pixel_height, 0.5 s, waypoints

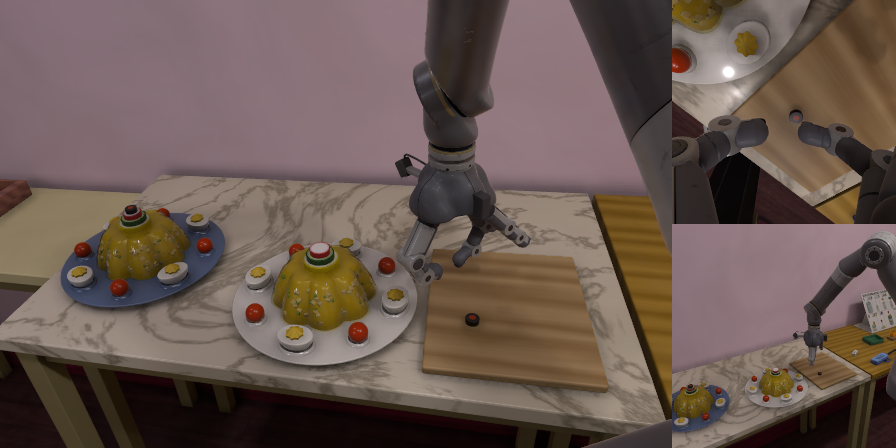R 132 485 629, 2 100 1, 84 -2 55, 26, tips 0 -27 158, 30 123 159, 0 23 160, -30 125 157. Base. Camera 592, -4 53 85, 100 7 0

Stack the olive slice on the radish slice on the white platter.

R474297061500500500499t500501500i500502497m500500500r500500500 B500500500
